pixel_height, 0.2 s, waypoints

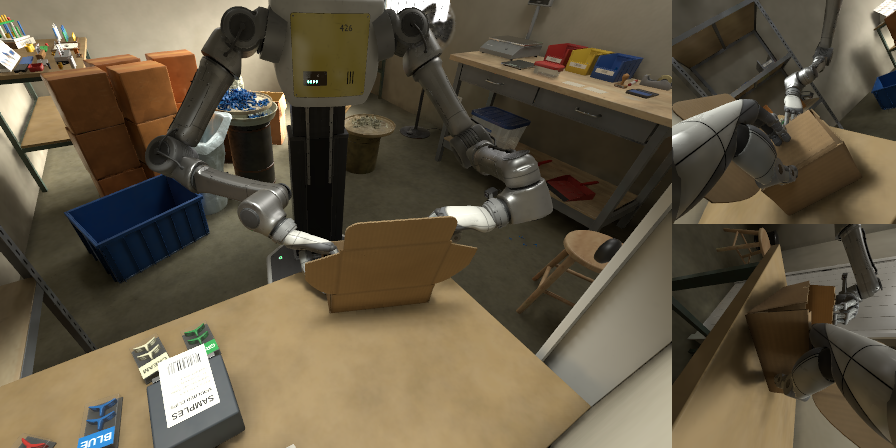R -2 585 490, 26 68 -69, 96 -10 26, 3, tips 18 46 132, 21 65 135, 6 65 135, -11 66 131. L 224 506 554, -49 87 -7, 86 49 14, 40, tips 14 -23 134, 25 -78 136, 6 -81 135, -11 -79 131. Base. Camera 618, 2 63 78, 100 -3 0

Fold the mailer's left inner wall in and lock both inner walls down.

R326290024496500500497t504534480i501476489m500490495r500495497 L419251095502500487507t500502500i500496500m501496500r500498500 B500500500
